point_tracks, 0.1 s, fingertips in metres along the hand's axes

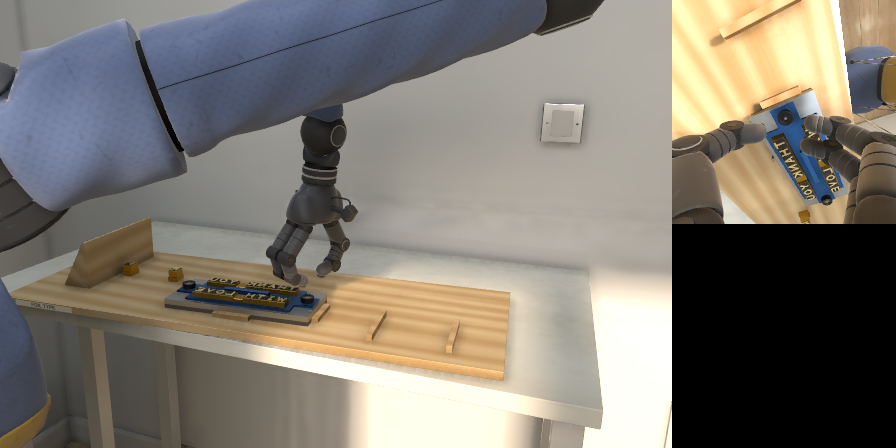R -48 98 1060, -10 95 28, -69 14 -71, 41, tips 0 -32 159, 15 32 160, -15 31 161. Base. Camera 447, 1 -97 -26
0: (314.5, 213.3, 1.026)
1: (320.5, 273.9, 1.082)
2: (295.7, 280.8, 1.039)
3 thumb: (0.000, -0.032, 0.159)
4 index: (0.015, 0.032, 0.160)
5 middle: (-0.015, 0.031, 0.161)
base: (0.000, 0.000, 0.000)

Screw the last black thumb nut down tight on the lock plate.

0: (321.7, 186.6, 1.010)
1: (331.0, 249.9, 1.063)
2: (306.4, 256.6, 1.021)
4 index: (0.015, 0.031, 0.160)
5 middle: (-0.015, 0.032, 0.160)
